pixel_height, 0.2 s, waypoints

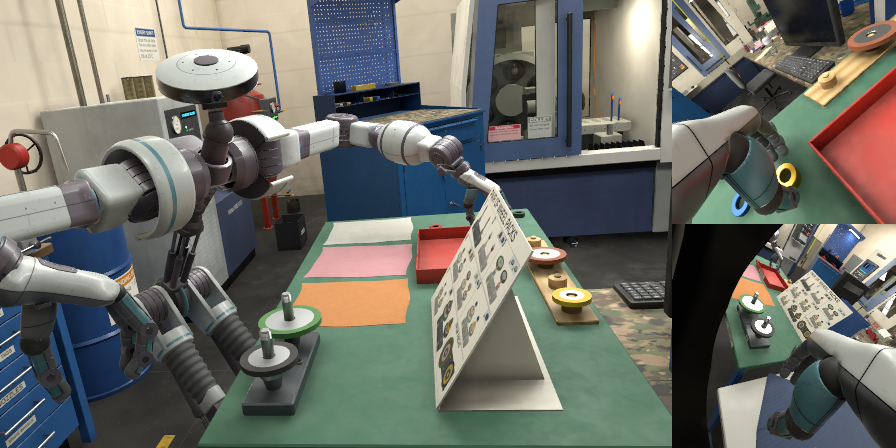R -328 319 581, 0 100 -1, 80 1 60, 58, tips 21 18 154, 30 97 155, 6 97 155. L 412 516 1633, 0 100 0, -94 0 34, 52, tips 21 -22 153, 30 -95 155, 6 -95 155. Base. Camera 546, -3 28 96, 99 11 0

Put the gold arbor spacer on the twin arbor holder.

R094371227500500500501t500500500i500500500m500500500 L485223025500500500501t500500500i500501500m500500500 B500500500
